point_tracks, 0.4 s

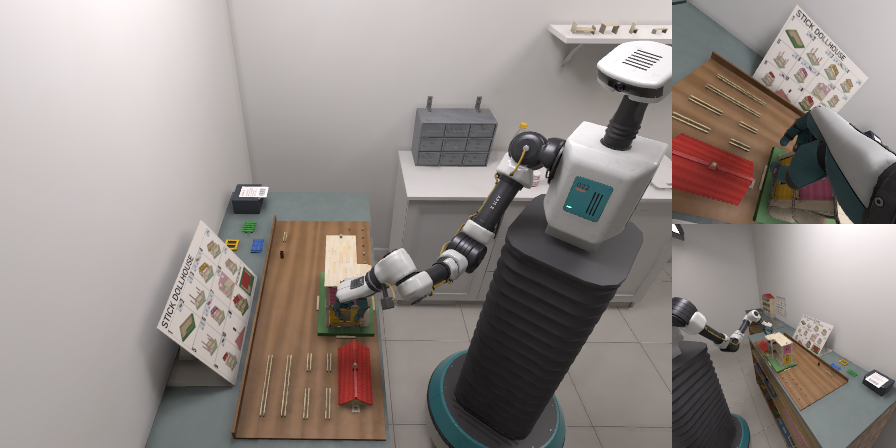R 34 250 1162, -6 77 63, -99 -11 5, 15, tips 15 25 124, 15 67 125, 6 44 74, -10 41 66, -21 40 59. Base. Camera 1119, 0 -77 -63
0: (351.0, 284.9, 1.086)
1: (353.9, 315.7, 1.161)
2: (341.0, 314.1, 1.163)
3: (0.015, 0.025, 0.124)
4: (0.015, 0.067, 0.125)
5: (0.006, 0.044, 0.074)
6: (-0.010, 0.041, 0.066)
7: (-0.021, 0.040, 0.059)
base: (0.000, 0.000, 0.000)

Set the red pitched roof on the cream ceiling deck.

0: (359.1, 321.0, 1.088)
1: (361.3, 349.7, 1.163)
2: (347.7, 347.6, 1.165)
3: (0.015, 0.024, 0.124)
4: (0.015, 0.069, 0.125)
7: (-0.021, 0.039, 0.059)
